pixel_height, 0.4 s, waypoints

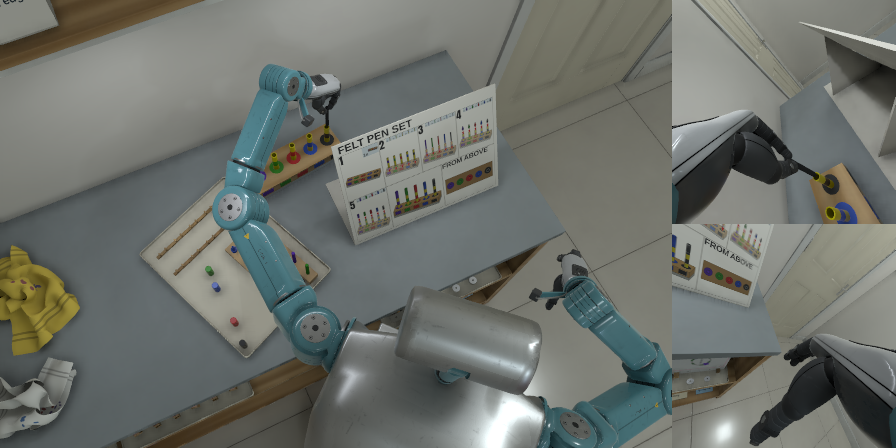R 501 1247 369, 0 100 0, 39 0 92, 96, tips 15 -12 123, 21 106 124, 4 106 125. L -20 1188 791, 3 100 3, -75 5 -66, 0, tips 15 -38 124, 16 -57 125, 7 -45 63. Base. Camera 1384, 0 93 38, 100 0 0

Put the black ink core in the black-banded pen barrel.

R556281137 L325109188t501493498i501506498m500500500
